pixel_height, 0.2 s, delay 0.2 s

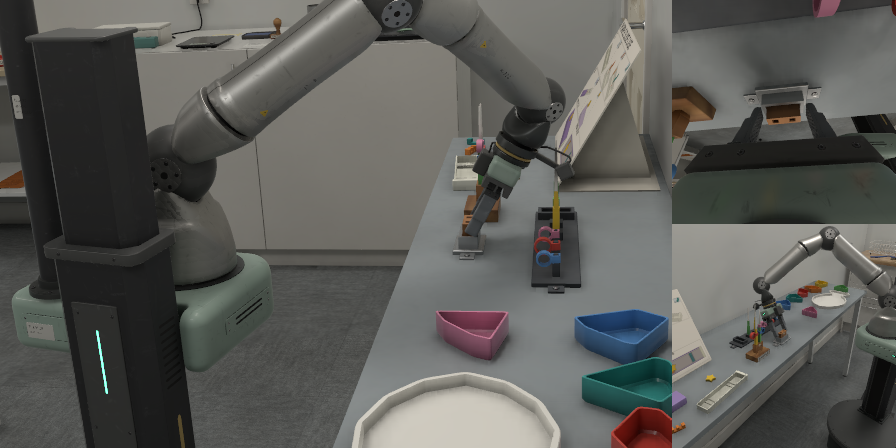R 192 537 1587, -47 88 9, -21 -1 -98, 62. Base. Camera 582, -2 31 95, 100 7 0

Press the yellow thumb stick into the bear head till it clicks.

R478211061500499498500 B500500500
